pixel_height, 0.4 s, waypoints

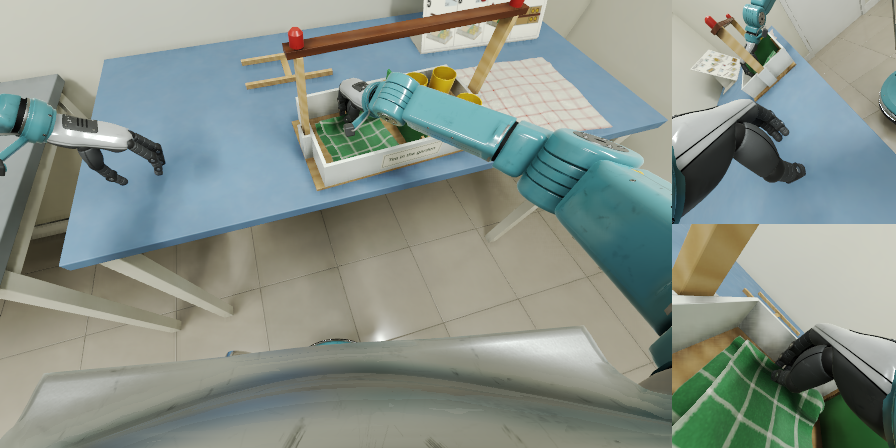R 27 458 555, -13 95 30, -39 -33 86, 0, tips 17 41 123, 20 57 126, 3 55 124. L -389 413 335, -1 100 0, -90 -1 -44, 51, tips 16 -14 125, 21 -79 125, 4 -80 125. Base. Camera 494, 0 88 47, 100 0 0

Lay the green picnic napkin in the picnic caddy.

R345116033498502499503t499494500i500505499m501508500 L138172082t500500500m500501500 B500500500
